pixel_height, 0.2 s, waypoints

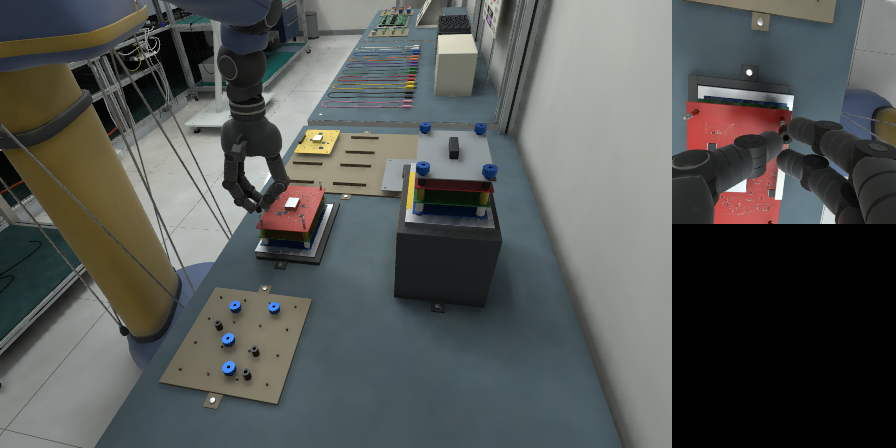R -187 417 615, -10 100 -2, -98 -9 16, 0, tips 0 -12 176, 15 12 178, -15 4 176. Base. Camera 538, -4 62 78, 100 7 0

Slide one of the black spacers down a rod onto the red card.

R258202116500500500500t500505498i500491496m500501500 B500500500
